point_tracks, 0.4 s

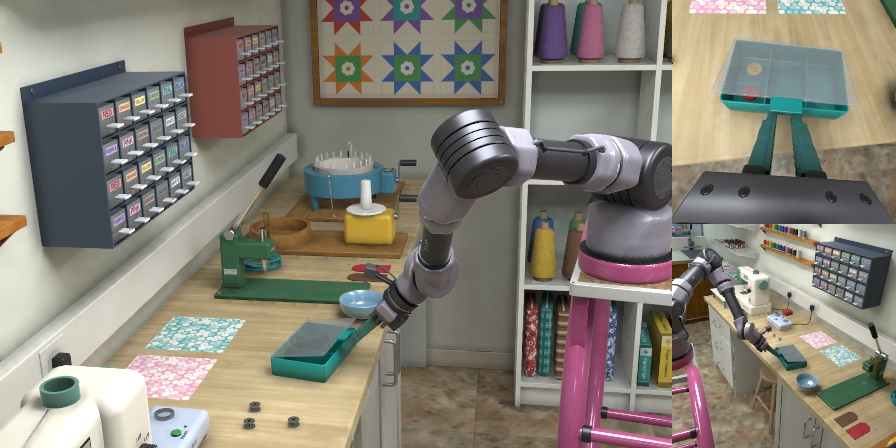R 29 243 1753, -64 62 45, 35 -29 89, 18. Camera 801, -3 -96 -29
0: (388.0, 307.2, 1.698)
1: (346.2, 344.8, 1.736)
2: (352.4, 337.2, 1.770)

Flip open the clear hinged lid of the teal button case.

0: (378.9, 281.3, 1.690)
1: (337.0, 319.6, 1.727)
2: (343.4, 312.4, 1.761)
